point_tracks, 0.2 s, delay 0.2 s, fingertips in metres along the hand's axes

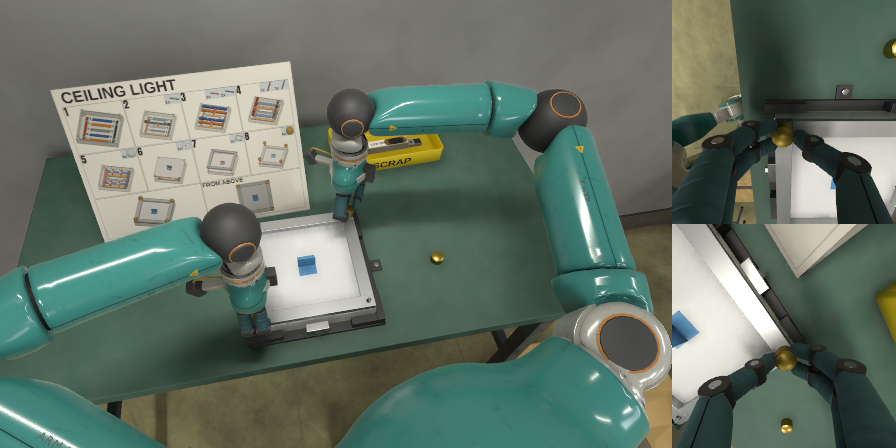R 22 -28 843, 0 58 81, 34 -76 55, 14, tips 0 -16 145, 12 15 146, -12 15 146. L -127 146 714, -1 58 81, -13 -81 57, 15, tips 0 17 145, 12 -15 146, -12 -14 146. Base. Camera 738, 1 -59 -81
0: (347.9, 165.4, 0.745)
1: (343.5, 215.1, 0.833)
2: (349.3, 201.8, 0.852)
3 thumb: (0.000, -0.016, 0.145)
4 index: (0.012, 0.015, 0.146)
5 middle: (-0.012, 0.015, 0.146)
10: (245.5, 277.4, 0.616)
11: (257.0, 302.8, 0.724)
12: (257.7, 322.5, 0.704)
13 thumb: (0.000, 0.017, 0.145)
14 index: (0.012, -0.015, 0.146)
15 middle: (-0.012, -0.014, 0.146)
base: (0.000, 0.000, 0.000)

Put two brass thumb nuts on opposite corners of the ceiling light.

0: (347.2, 165.1, 0.746)
1: (340.9, 209.2, 0.841)
2: (350.6, 206.6, 0.845)
3 thumb: (0.000, 0.000, 0.138)
4 index: (0.012, 0.002, 0.141)
5 middle: (-0.012, 0.004, 0.142)
10: (246.4, 278.5, 0.616)
11: (262.6, 309.1, 0.718)
12: (253.0, 317.5, 0.710)
13 thumb: (0.000, 0.002, 0.139)
14 index: (0.012, -0.003, 0.142)
15 middle: (-0.012, -0.003, 0.142)
